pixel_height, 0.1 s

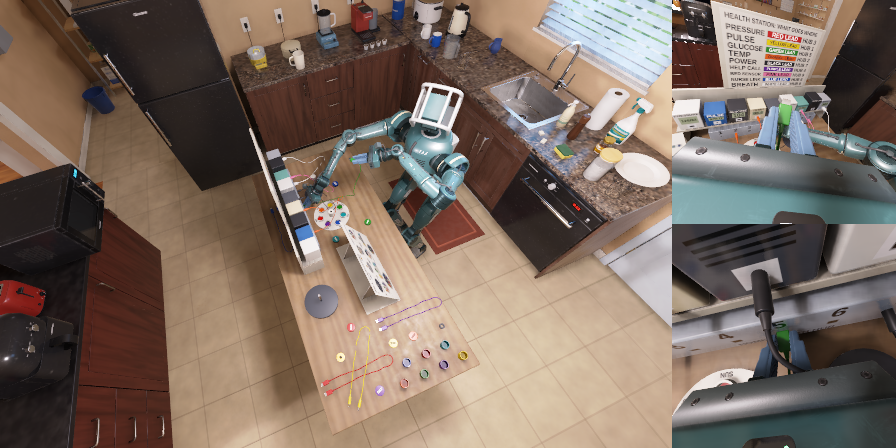R -305 1462 1075, -61 75 -24, -37 -1 93, 17. L 13 1044 1029, -96 26 9, 10 -1 100, 17. Base. Camera 1508, -7 84 53, 100 8 0

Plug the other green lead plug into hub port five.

R305204046499500500515 L354159463500500500483 B500500500
